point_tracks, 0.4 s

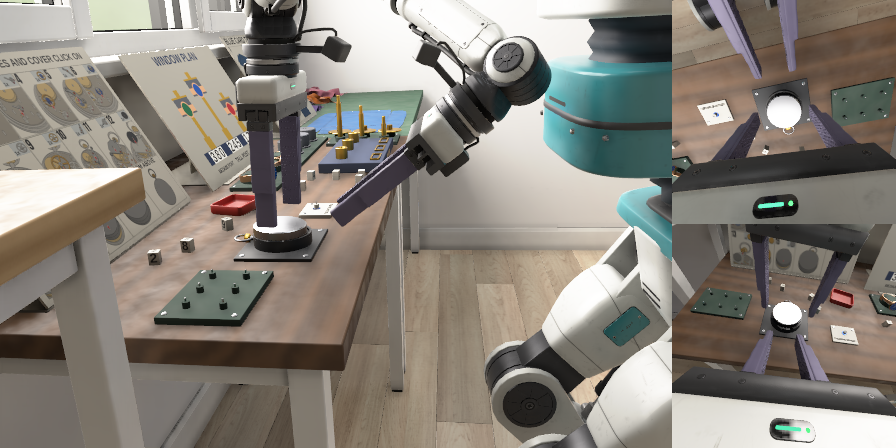R 14 -21 774, -74 58 33, 17 -31 94, 42. L -72 -24 791, 2 95 31, -23 31 -92, 92. Base. Camera 272, -6 -95 -31
0: (420.3, 147.1, 0.735)
1: (341.9, 213.6, 0.745)
2: (349.2, 199.6, 0.803)
10: (274.3, 111.0, 0.753)
11: (264.5, 217.3, 0.739)
12: (291.8, 192.9, 0.842)
base: (0.000, 0.000, 0.000)

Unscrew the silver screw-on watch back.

0: (420.6, 152.2, 0.738)
1: (343.0, 218.8, 0.748)
2: (350.0, 204.6, 0.806)
10: (274.6, 110.6, 0.753)
11: (264.3, 216.9, 0.739)
12: (291.7, 192.7, 0.842)
